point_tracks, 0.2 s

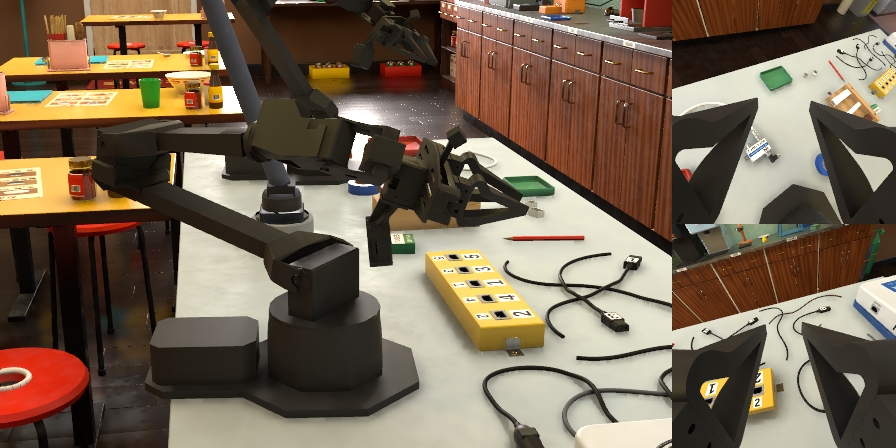R 189 -21 995, 94 30 15, 1 42 -91, 32. L 183 -331 1884, 62 70 -36, -50 1 -86, 47. Camera 1270, -1 -96 -29
0: (407.3, 168.6, 0.978)
1: (507.3, 193.8, 1.019)
2: (516.2, 213.1, 0.972)
10: (387.3, 22.8, 1.927)
11: (418.1, 57.2, 1.855)
12: (432.0, 62.0, 1.913)

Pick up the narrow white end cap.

0: (407.4, 168.4, 0.978)
1: (507.3, 193.7, 1.019)
2: (516.1, 213.1, 0.972)
10: (410.1, 28.3, 1.920)
11: (433.7, 69.2, 1.852)
12: (447.8, 74.7, 1.910)
